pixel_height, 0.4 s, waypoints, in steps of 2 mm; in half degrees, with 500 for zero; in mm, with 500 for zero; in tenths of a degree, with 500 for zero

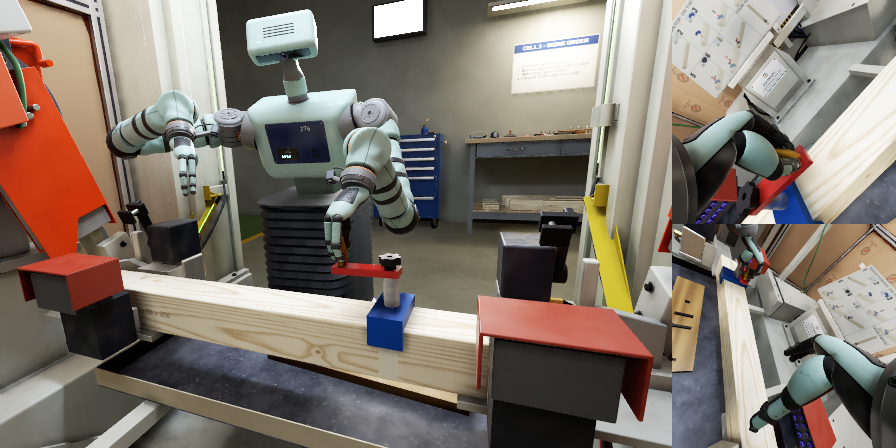R -323 71 762, 0 100 1, 32 1 -95, 81, tips 13 -10 103, 18 89 104, 3 90 105. L 0 176 564, -2 100 -2, 44 3 90, 11, tips 12 -27 104, 17 -49 105, 3 -51 105. Base. Camera 870, -1 21 98, 100 4 0

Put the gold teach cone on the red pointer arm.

R191187399t500500500i500500500 L339252347500500500503t500502500i500498500m500499500
